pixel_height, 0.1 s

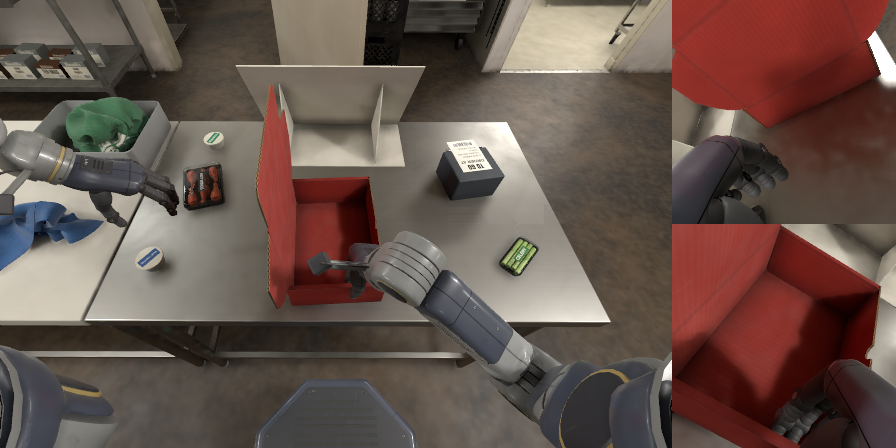R 33 538 226, -16 97 -20, -4 20 98, 6, tips 14 34 124, 21 54 125, 4 56 124, -13 55 122, -28 54 109. L -357 450 334, 1 100 0, -94 1 -35, 75, tips 15 -2 124, 21 -92 125, 4 -92 125, -13 -92 121, -27 -90 109. Base. Head 0 55. Camera 604, 0 82 57, 100 0 0

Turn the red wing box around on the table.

R352286066500500500502t500498500i500502500m500502500r500502500l500501500 L146214154500500500501t500500500i500500500m500500500r500500501l499497499 B500500500
